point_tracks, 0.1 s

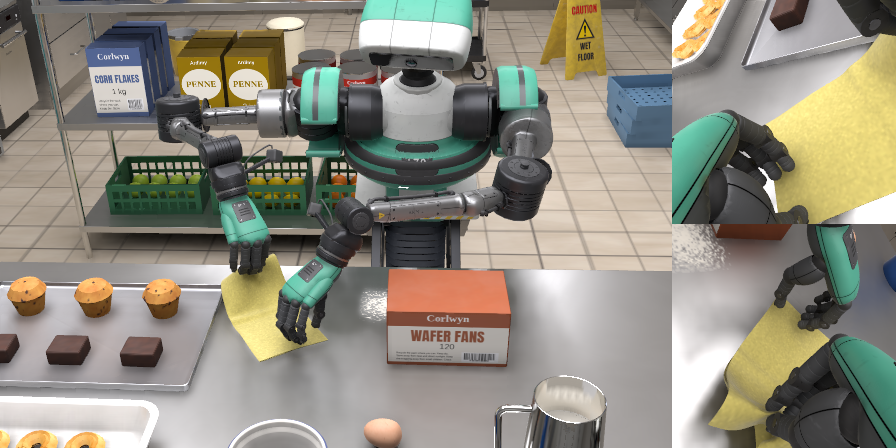R -152 77 1519, -5 81 59, 51 52 -68, 0, tips 14 39 125, 21 52 126, 3 49 126, -13 47 122, -28 49 109. L -56 180 1434, 5 87 50, 84 -30 45, 31, tips 15 -24 124, 21 -70 125, 4 -70 125, -12 -71 122, -27 -73 110. Camera 872, -4 -88 -48
0: (253.0, 211.8, 1.448)
1: (251.4, 261.3, 1.525)
2: (256.1, 267.3, 1.512)
3: (0.014, 0.039, 0.125)
4: (0.021, 0.052, 0.126)
5: (0.003, 0.049, 0.126)
6: (-0.013, 0.047, 0.122)
7: (-0.028, 0.049, 0.109)
10: (298.4, 268.1, 1.374)
11: (315.5, 320.0, 1.445)
12: (290.5, 330.5, 1.422)
13: (0.015, -0.024, 0.124)
14: (0.021, -0.070, 0.125)
15: (0.004, -0.070, 0.125)
16: (-0.012, -0.071, 0.122)
17: (-0.027, -0.073, 0.110)

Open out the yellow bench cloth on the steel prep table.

0: (253.0, 211.7, 1.448)
1: (251.3, 261.2, 1.525)
2: (256.1, 267.3, 1.511)
3: (0.016, 0.053, 0.120)
4: (0.021, 0.042, 0.123)
5: (0.004, 0.046, 0.124)
10: (298.5, 269.6, 1.377)
11: (315.7, 321.3, 1.448)
12: (290.6, 331.9, 1.424)
15: (0.004, -0.071, 0.125)
